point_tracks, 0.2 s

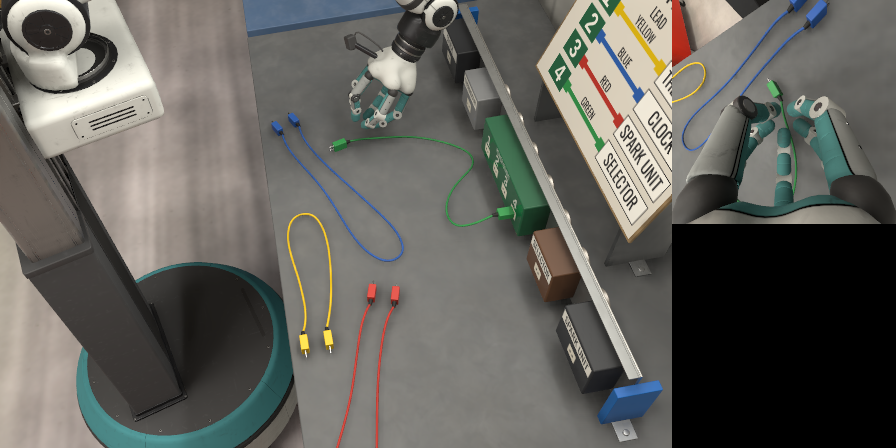R 58 -213 1355, -47 70 54, 78 5 62, 24, tips 0 -20 146, 19 -7 147, 12 16 147, -12 16 147, -19 -6 146. Base. Camera 1016, -7 -60 -80
0: (395.2, 65.6, 1.290)
1: (355.5, 114.0, 1.341)
2: (372.4, 117.2, 1.368)
3: (0.000, -0.020, 0.146)
4: (0.019, -0.007, 0.147)
5: (0.012, 0.016, 0.147)
6: (-0.012, 0.016, 0.147)
7: (-0.019, -0.006, 0.146)
base: (0.000, 0.000, 0.000)

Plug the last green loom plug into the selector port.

0: (379.7, 74.7, 1.289)
1: (341.2, 123.4, 1.339)
2: (358.4, 126.1, 1.367)
4: (0.020, -0.006, 0.147)
5: (0.012, 0.017, 0.147)
